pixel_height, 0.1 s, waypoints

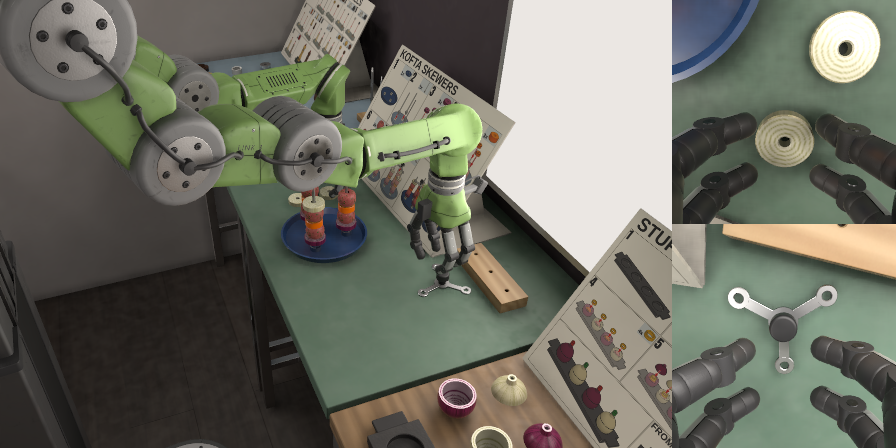R 177 719 874, 0 100 0, 56 0 -83, 34, tips 18 -25 146, 18 25 147, -18 25 146, -18 -25 147. L -22 767 1185, 0 100 0, -77 0 64, 36, tips 19 27 146, 18 -25 146, -18 -25 146, -18 26 146. Base. Camera 795, 0 59 80, 100 1 0

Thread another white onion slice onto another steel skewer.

R437255077500501500499t500500500i500500500m500500500r500500500 L328189015501499500505t500501500i500496501m500497501r500503501 B500500500
